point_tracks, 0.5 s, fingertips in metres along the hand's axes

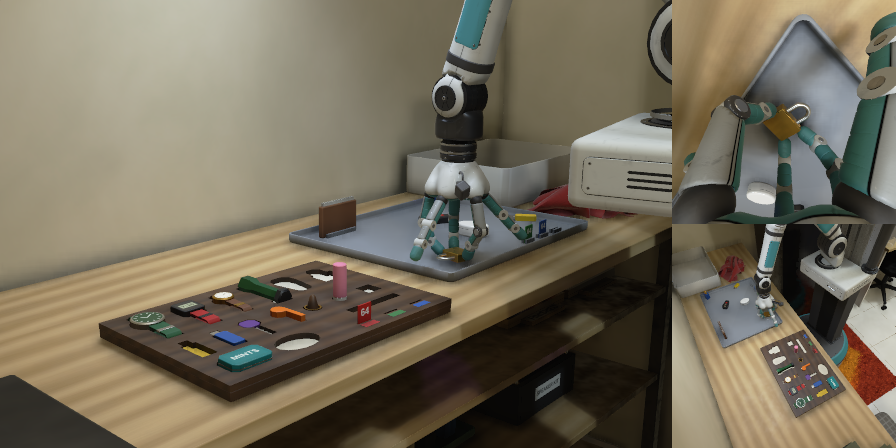R 200 40 1379, 1 97 24, -53 -20 82, 39, tips 0 -28 147, 113 -37 129, 15 22 147, -15 22 147, -113 -37 129. Base. Camera 1179, -1 -97 -24
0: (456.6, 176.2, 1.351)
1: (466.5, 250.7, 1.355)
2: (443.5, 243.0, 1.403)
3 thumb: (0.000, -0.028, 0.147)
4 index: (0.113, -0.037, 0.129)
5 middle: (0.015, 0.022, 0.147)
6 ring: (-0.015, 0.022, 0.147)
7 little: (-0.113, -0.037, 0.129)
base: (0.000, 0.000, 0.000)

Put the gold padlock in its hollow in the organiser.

0: (410.4, 162.6, 1.293)
1: (410.9, 240.1, 1.300)
2: (407.3, 233.2, 1.343)
3 thumb: (0.000, -0.014, 0.140)
4 index: (0.112, -0.037, 0.129)
5 middle: (0.010, 0.012, 0.143)
6 ring: (-0.009, 0.011, 0.142)
